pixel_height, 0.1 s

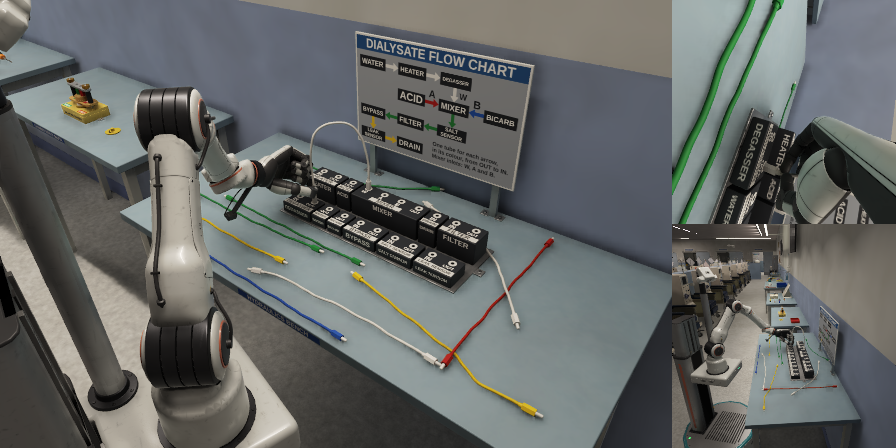R -84 763 1248, 88 47 5, -7 3 100, 0, tips 19 56 153, 26 74 157, 10 62 96, -14 59 85, -31 57 77. Base. Camera 836, -3 57 82, 100 5 0

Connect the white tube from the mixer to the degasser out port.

R317189073500500500500t507511496i503488493m500500499r500500498l500501499 B500500500
